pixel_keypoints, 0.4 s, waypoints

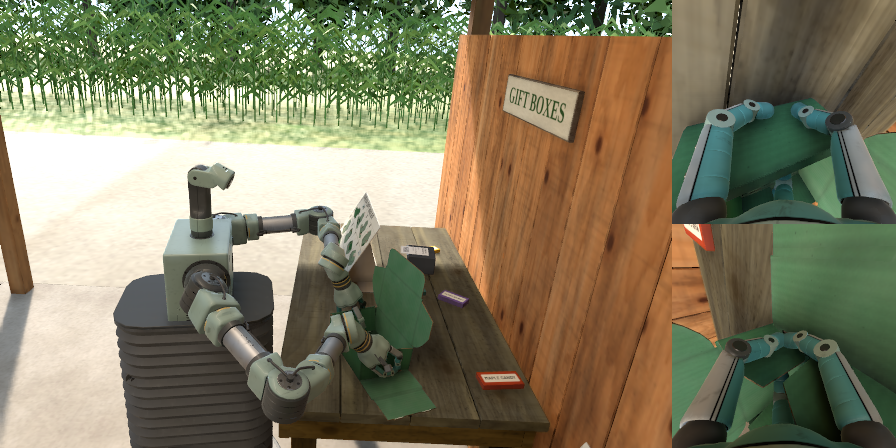R 168 408 1409, 62 57 54, -79 47 40, 0, tips 0 -6 145, 4 2 145, -11 2 146. L 73 320 1605, 34 86 38, 59 -51 62, 32, tips 0 18 148, 19 -11 144, -28 -17 146. Base. Camera 904, 5 -93 -36

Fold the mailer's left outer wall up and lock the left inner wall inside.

R531695505563714502551722510t500521487i476486479m531487476 L509602499523643492520649505t500472485i477512489m526515489
